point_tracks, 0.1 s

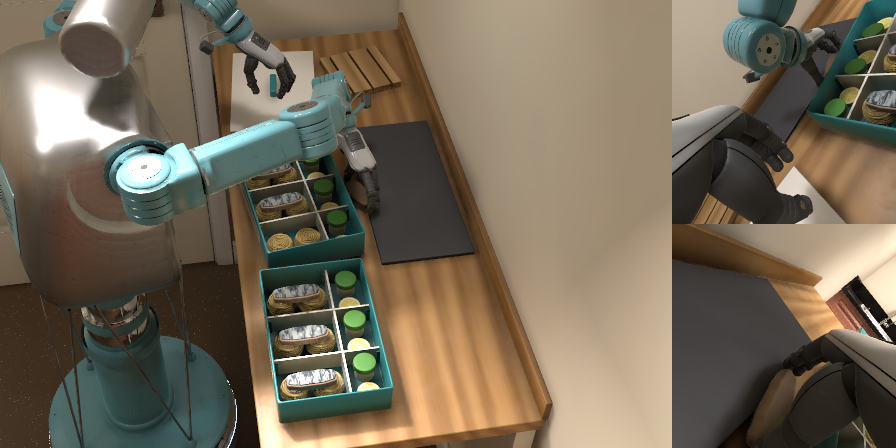R 52 -69 1978, 0 78 62, 47 55 -69, 96, tips 16 -12 123, 21 104 125, 4 106 125. L -147 -290 2040, 0 70 71, -98 -14 13, 39, tips 15 -20 124, 21 -74 125, 4 -74 126. Base. Camera 1386, 0 -70 -71
0: (360.7, 142.6, 1.903)
1: (346.6, 176.1, 2.018)
2: (373.3, 205.1, 1.938)
3: (0.016, -0.012, 0.123)
4: (0.021, 0.104, 0.125)
5: (0.004, 0.106, 0.125)
10: (264.5, 43.1, 1.955)
11: (254.0, 87.7, 2.044)
12: (280.5, 91.0, 2.037)
13: (0.015, -0.020, 0.124)
14: (0.021, -0.074, 0.125)
15: (0.004, -0.074, 0.126)
base: (0.000, 0.000, 0.000)

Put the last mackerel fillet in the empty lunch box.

0: (360.7, 143.2, 1.905)
1: (346.5, 176.6, 2.019)
2: (373.2, 205.6, 1.939)
4: (0.021, 0.106, 0.125)
10: (264.5, 43.1, 1.955)
11: (253.9, 87.7, 2.044)
12: (280.6, 91.0, 2.037)
13: (0.015, -0.019, 0.124)
